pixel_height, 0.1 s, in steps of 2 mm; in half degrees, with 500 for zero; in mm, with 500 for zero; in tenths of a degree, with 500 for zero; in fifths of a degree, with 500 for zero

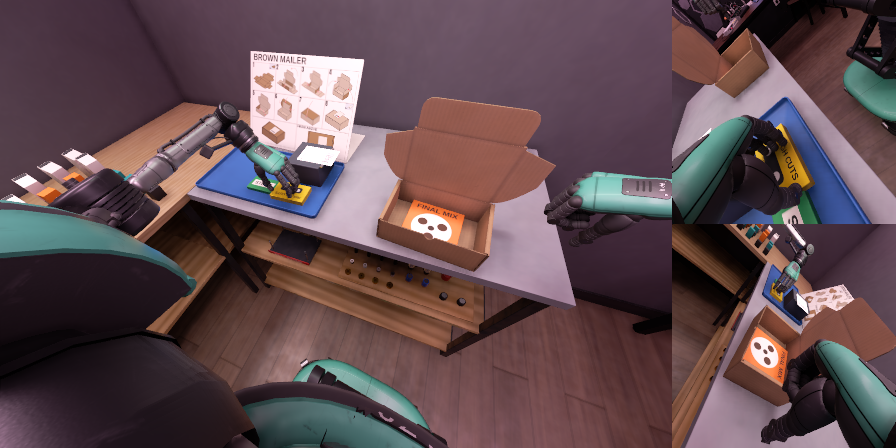R 361 337 240, -10 97 20, -83 -19 53, 16, tips 12 2 126, 20 32 79, 6 34 78, -9 31 73, -19 32 68. L -200 448 498, 2 100 1, -91 2 41, 54, tips 15 -21 124, 21 -89 126, 4 -90 125, -12 -92 122, -28 -93 108. Base. Head 26 45. Camera 1282, -5 78 62, 100 6 0

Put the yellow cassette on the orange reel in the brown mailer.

R550228473500500500499t500500500i500500500m500499500r499500501l501500500 L270188415500501502494t500502500i500507500m500503500r500501500l501500500 B500500500
